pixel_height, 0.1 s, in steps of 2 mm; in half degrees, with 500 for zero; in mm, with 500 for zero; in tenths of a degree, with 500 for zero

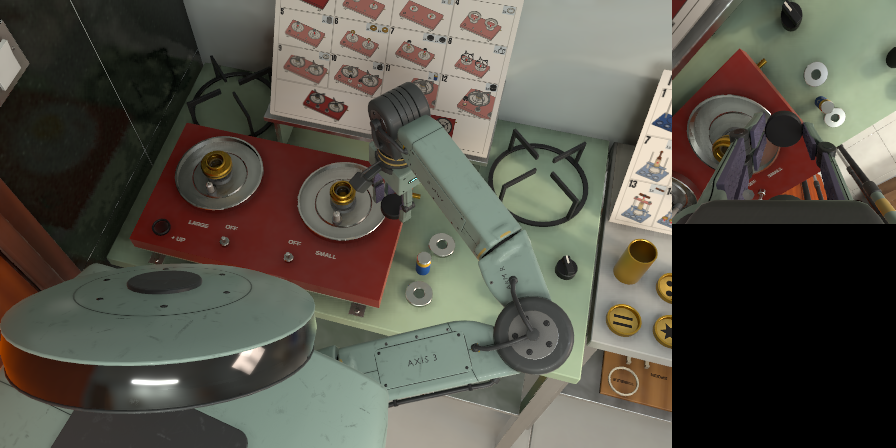R 53 1020 622, 0 100 0, 56 0 -83, 47. Base. Camera 1918, -4 87 49, 100 5 0

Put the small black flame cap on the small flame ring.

R367187455500501500490 B500500500
